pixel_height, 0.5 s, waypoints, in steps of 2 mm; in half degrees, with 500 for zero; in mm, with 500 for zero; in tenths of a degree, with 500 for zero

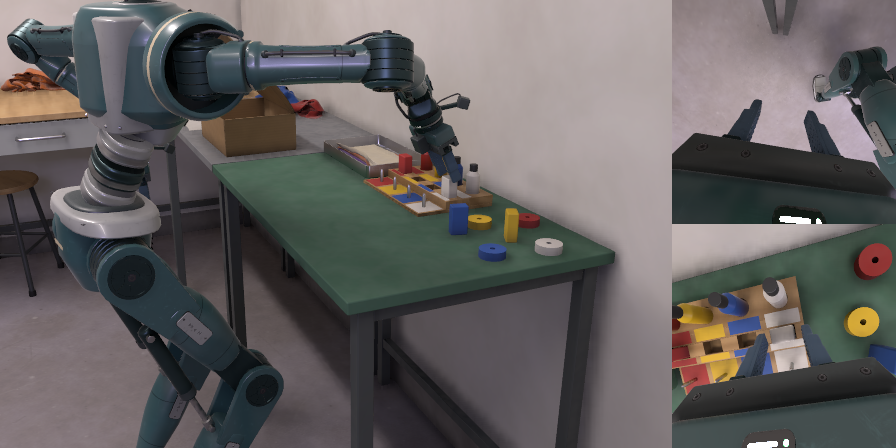R 238 445 1552, 39 90 17, 39 1 -92, 48. L -499 603 1838, 9 100 2, 26 -1 -97, 60. Base. Camera 1305, 0 34 94, 100 1 0

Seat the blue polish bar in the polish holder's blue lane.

R448166441500469500503 L146203351501499499500 B500500500
